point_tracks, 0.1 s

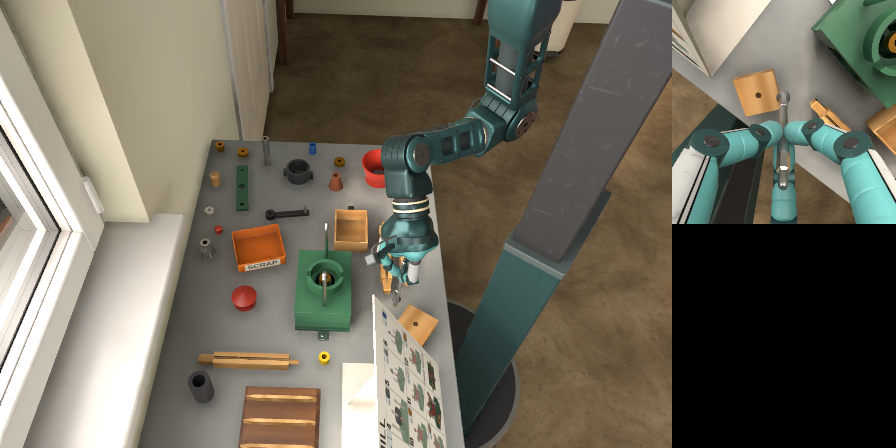R 123 88 1026, -3 63 77, -22 -76 61, 4, tips 0 -10 152, 8 5 152, -9 5 152. Base. Camera 1042, 3 -63 -78
0: (409.3, 230.4, 0.934)
1: (402.8, 275.6, 1.019)
2: (399.1, 265.3, 1.034)
3: (0.000, -0.010, 0.152)
4: (0.008, 0.005, 0.152)
5: (-0.009, 0.005, 0.152)
base: (0.000, 0.000, 0.000)

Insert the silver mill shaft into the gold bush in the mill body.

0: (396.3, 222.9, 0.932)
1: (389.5, 268.0, 1.018)
2: (388.2, 258.6, 1.032)
3: (0.000, 0.004, 0.143)
4: (-0.010, -0.006, 0.139)
5: (0.010, -0.005, 0.139)
